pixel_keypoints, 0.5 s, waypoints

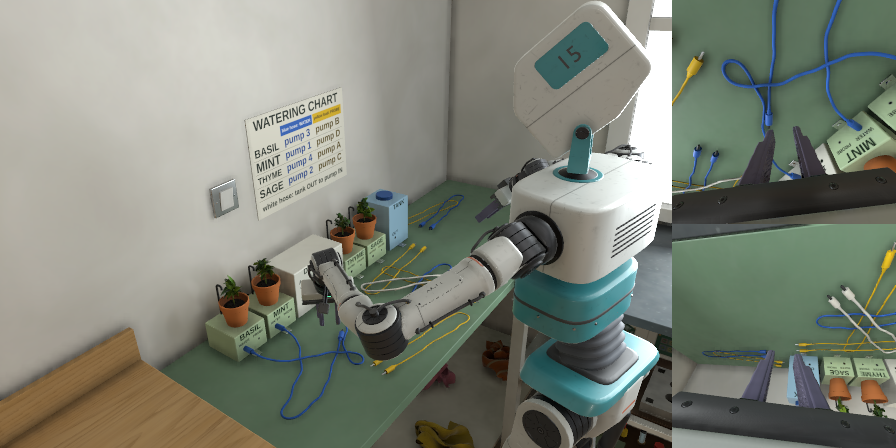R 468 -26 1758, -37 46 81, -78 32 -54, 32. L -17 256 1494, 3 64 77, -100 7 -2, 31. Base. Camera 955, -6 -90 -44

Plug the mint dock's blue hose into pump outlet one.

R670458500 L498608501493643504512644498 B500500500
